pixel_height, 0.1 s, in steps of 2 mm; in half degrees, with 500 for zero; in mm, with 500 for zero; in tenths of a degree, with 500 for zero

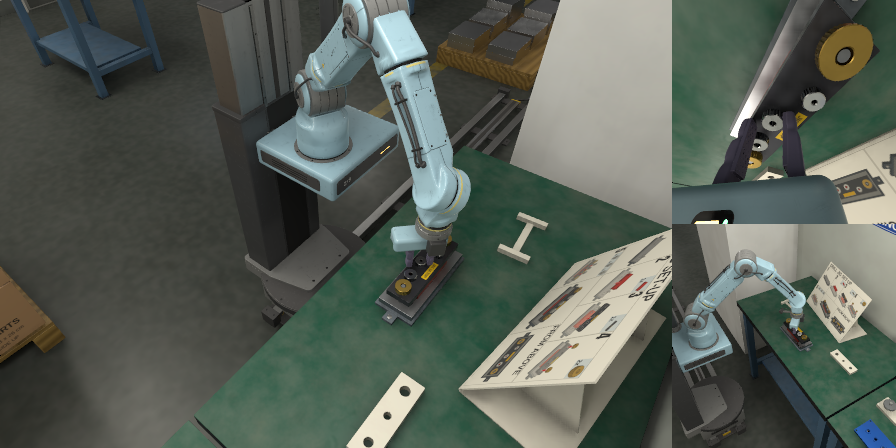R 171 741 614, -1 100 0, 99 1 10, 32. Base. Camera 1630, -2 72 70, 100 2 0

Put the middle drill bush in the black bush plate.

R427257446
